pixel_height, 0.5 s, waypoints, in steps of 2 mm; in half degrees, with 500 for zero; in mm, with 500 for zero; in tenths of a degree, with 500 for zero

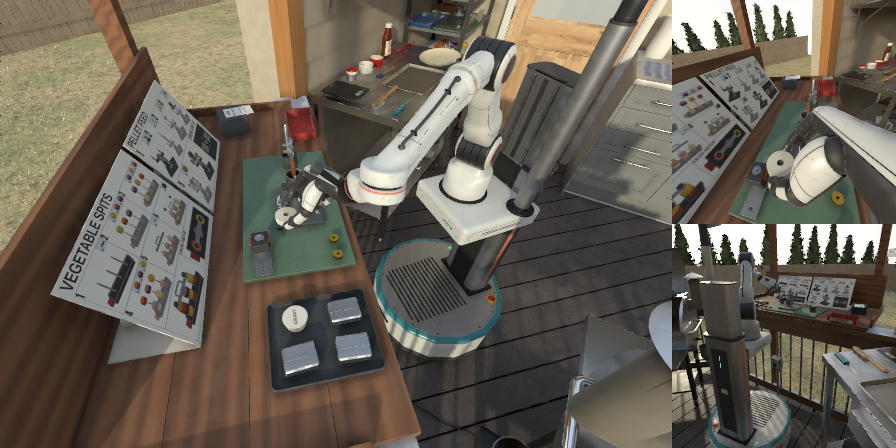R -117 544 570, -64 76 -11, -18 -1 98, 29, tips 22 32 176, 21 101 178, 9 64 90, -15 60 80, -31 59 73. Base. Camera 1649, 0 71 70, 100 0 0

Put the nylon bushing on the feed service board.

R292241499499499500485t501517497i503483497m500500500r500500500l501499500 B500500500
